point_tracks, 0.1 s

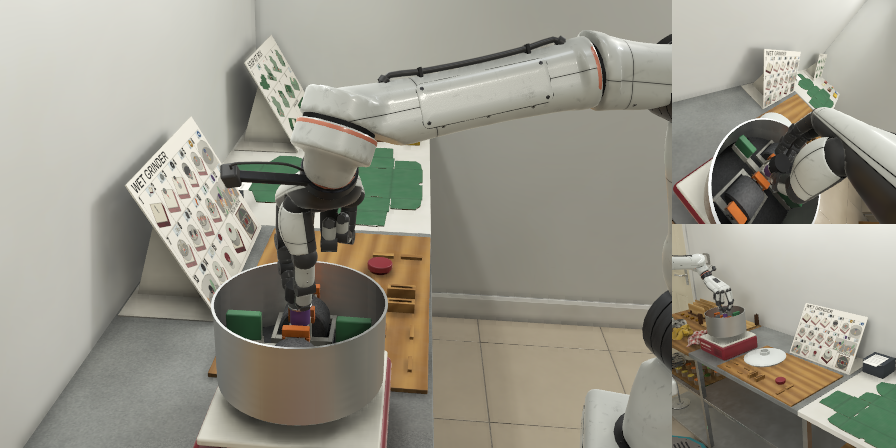R -46 82 1031, -2 92 40, -17 -40 90, 29, tips 22 42 176, 34 93 178, 9 91 177, -15 61 79, -31 59 72. Base. Camera 1541, 1 -91 -41
0: (299.8, 200.7, 0.983)
1: (302.3, 294.2, 1.009)
2: (297.3, 276.7, 1.053)
3: (0.022, 0.042, 0.176)
4: (0.034, 0.093, 0.178)
5: (0.009, 0.091, 0.177)
6: (-0.015, 0.061, 0.079)
7: (-0.031, 0.059, 0.072)
base: (0.000, 0.000, 0.000)

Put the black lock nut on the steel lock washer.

0: (296.2, 201.7, 0.980)
1: (294.5, 292.2, 1.014)
2: (301.1, 280.1, 1.044)
3: (0.024, 0.054, 0.173)
4: (0.032, 0.084, 0.176)
5: (0.008, 0.085, 0.175)
7: (-0.030, 0.059, 0.072)
